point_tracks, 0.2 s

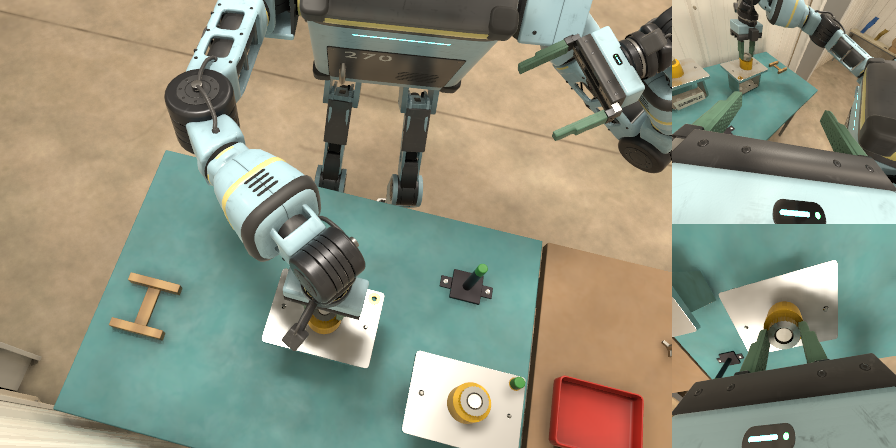R -17 131 856, -3 39 92, -96 -25 7, 41. L 312 -188 822, -90 39 18, -33 -90 28, 110. Base. Camera 1036, 4 -39 -92
0: (325.1, 284.5, 0.746)
1: (342.7, 312.0, 0.854)
2: (305.1, 301.6, 0.858)
10: (622.5, 62.3, 0.800)
11: (524.1, 62.4, 0.840)
12: (562.1, 134.7, 0.803)
base: (0.000, 0.000, 0.000)

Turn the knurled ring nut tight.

0: (324.1, 284.2, 0.746)
1: (335.4, 318.1, 0.849)
2: (311.3, 295.6, 0.862)
10: (622.1, 62.2, 0.800)
11: (523.7, 62.3, 0.840)
12: (561.8, 134.7, 0.803)
